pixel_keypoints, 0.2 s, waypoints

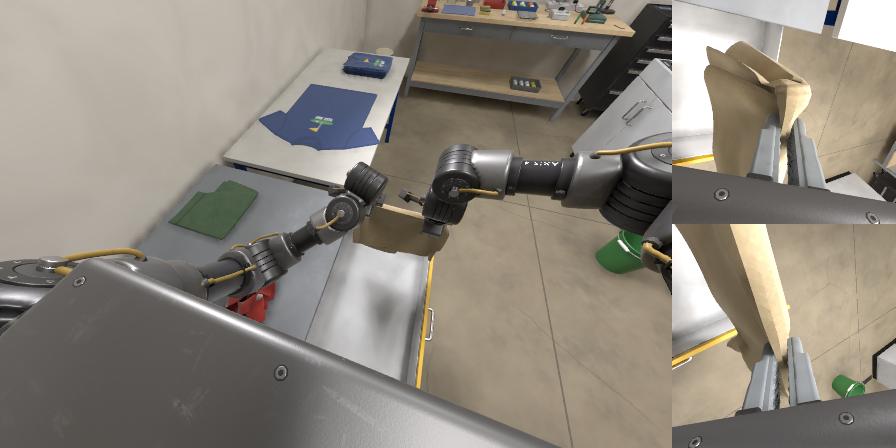R 272 -11 684, 25 15 96, 30 -95 7, 8. L 98 -63 721, 16 12 98, 31 -95 6, 8. Base. Head 20 54. Camera 1621, 0 -58 -81

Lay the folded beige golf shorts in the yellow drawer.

R594497562588511552590502551 L528471558531477549529486549 B501500500 E499500
